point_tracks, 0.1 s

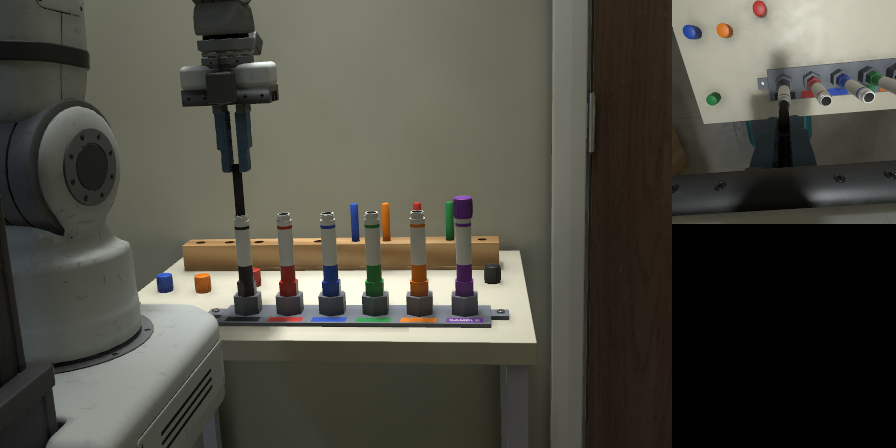R -125 -78 1027, 6 97 22, 98 -2 -17, 11. Base. Camera 353, -5 -97 -23
0: (227.1, 63.9, 1.000)
1: (223.4, 161.4, 1.029)
2: (247.1, 160.7, 1.024)
base: (0.000, 0.000, 0.000)

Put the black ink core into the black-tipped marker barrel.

0: (229.9, 92.1, 1.007)
1: (227.1, 188.1, 1.036)
2: (248.5, 187.6, 1.031)
